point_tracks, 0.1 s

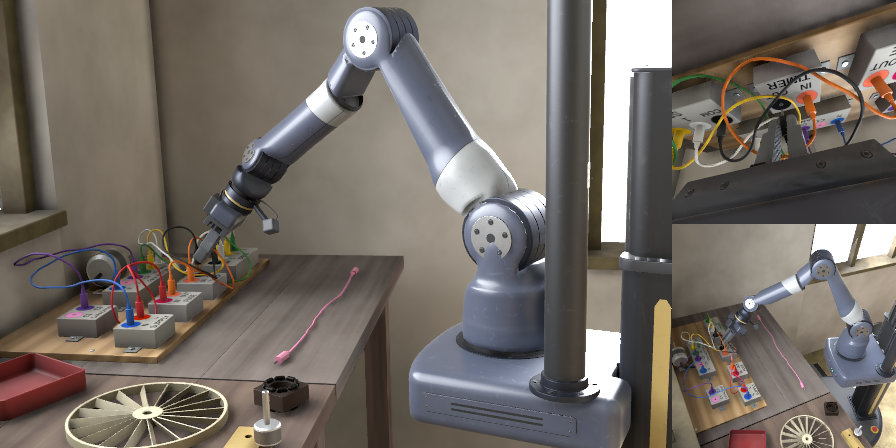R -254 57 1619, -56 77 30, -20 22 -95, 11. Base. Camera 458, -4 -98 -20
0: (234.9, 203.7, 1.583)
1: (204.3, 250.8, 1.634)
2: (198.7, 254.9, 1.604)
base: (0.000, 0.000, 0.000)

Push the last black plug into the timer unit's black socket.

0: (235.2, 204.5, 1.583)
1: (203.5, 252.2, 1.628)
2: (199.8, 254.8, 1.609)
